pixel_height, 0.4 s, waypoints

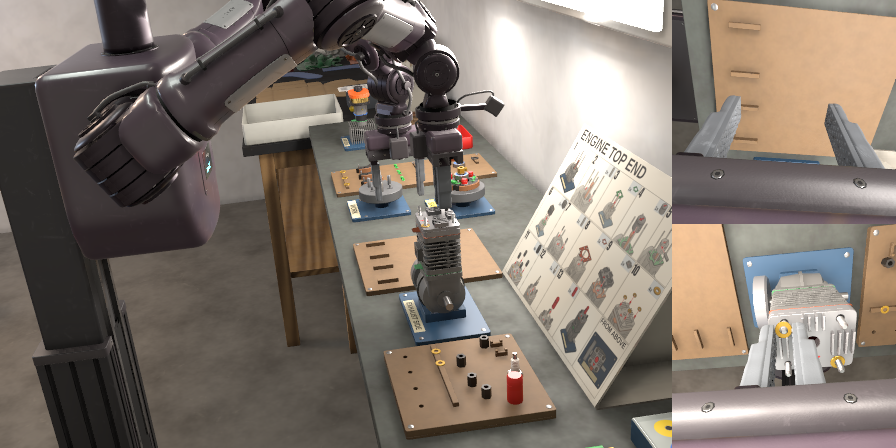R 127 440 1150, 0 100 0, 9 0 -100, 13. L 69 501 1372, 0 100 0, 100 0 9, 69. Base. Camera 630, -4 38 93, 99 11 0

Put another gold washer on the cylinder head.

R443199187500500500514 L399190129500500500500 B500500500
